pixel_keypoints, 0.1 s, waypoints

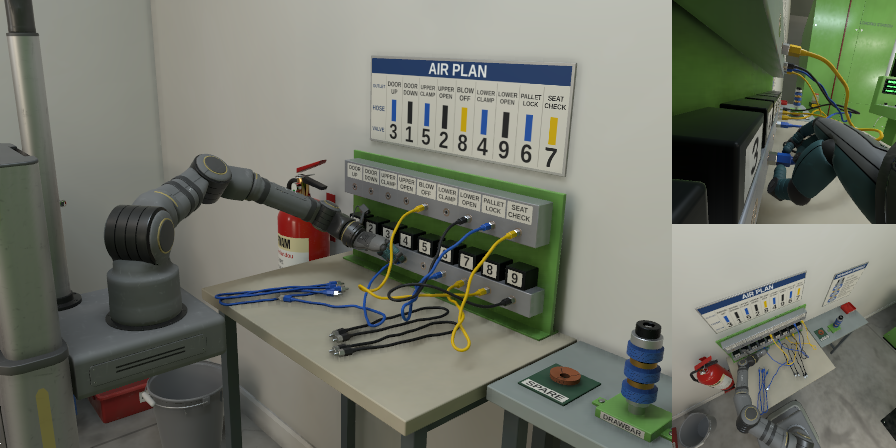R 151 91 1518, 72 65 22, 31 -3 -95, 8, tips 12 25 90, 15 54 91, 6 37 58. Base. Camera 1426, 0 -96 -28

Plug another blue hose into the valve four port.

R526506498559555500565557496t502496501i499504500m499500504 B500501500
